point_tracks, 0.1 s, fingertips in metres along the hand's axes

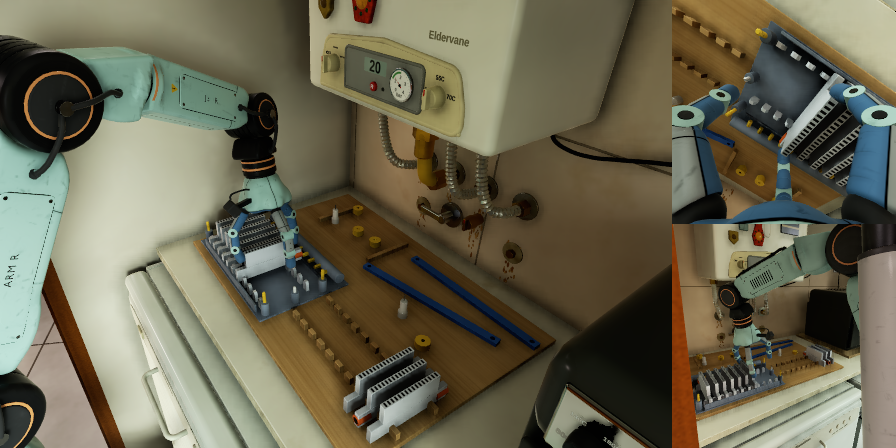R -115 51 858, 13 93 34, -54 -22 81, 111, tips 0 -63 147, 56 32 146, -55 31 146. Base. Camera 580, 1 -85 -53
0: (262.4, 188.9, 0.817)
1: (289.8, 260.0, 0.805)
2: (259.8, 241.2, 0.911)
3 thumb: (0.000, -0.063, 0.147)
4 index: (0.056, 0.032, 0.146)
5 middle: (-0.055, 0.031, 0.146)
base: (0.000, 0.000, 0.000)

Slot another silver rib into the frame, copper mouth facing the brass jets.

0: (262.4, 191.5, 0.819)
1: (287.9, 261.3, 0.813)
2: (261.3, 244.4, 0.907)
4 index: (0.041, 0.029, 0.146)
5 middle: (-0.041, 0.028, 0.147)
